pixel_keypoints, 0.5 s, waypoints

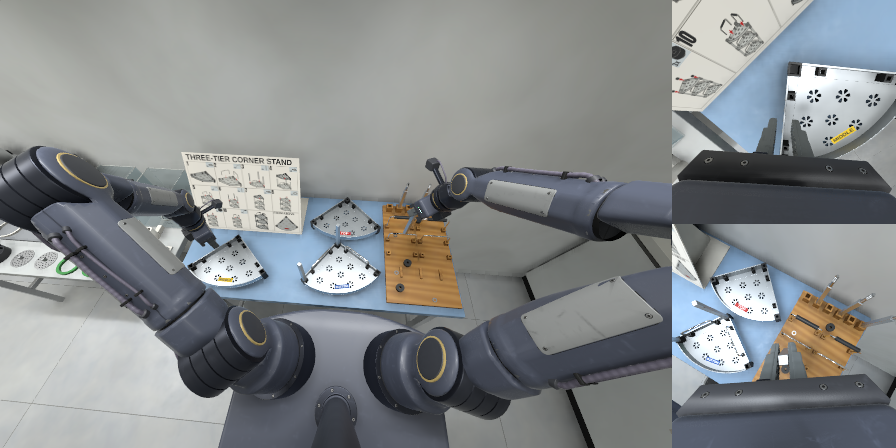R 233 -38 667, -21 18 96, 87 -41 27, 11. L -438 66 799, 0 55 84, 65 63 -42, 20. Base. Camera 785, 0 -55 -84

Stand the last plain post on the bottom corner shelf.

R575522506549538497553531497 L360498500 B500500500
